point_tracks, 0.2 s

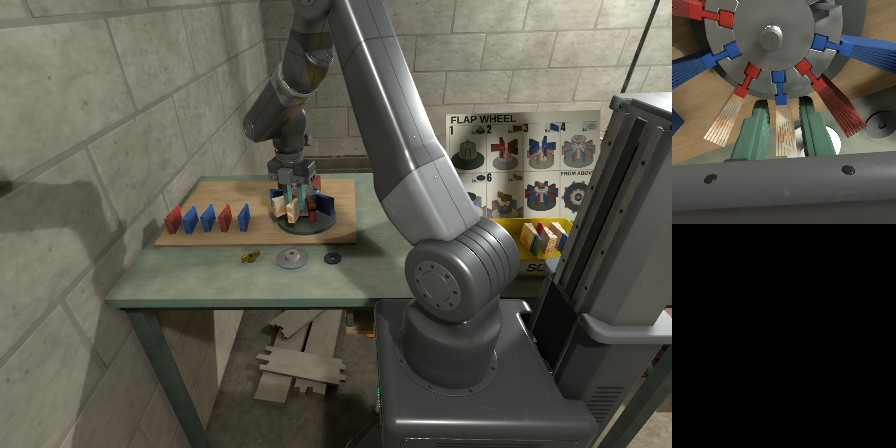R -106 -52 948, 4 84 54, 94 15 -29, 25. Base. Camera 558, -3 -84 -54
0: (289.7, 160.3, 0.883)
1: (286.7, 201.9, 0.955)
2: (302.3, 204.2, 0.941)
base: (0.000, 0.000, 0.000)

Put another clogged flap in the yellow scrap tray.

0: (289.6, 160.7, 0.885)
1: (286.6, 202.2, 0.956)
2: (302.1, 204.5, 0.943)
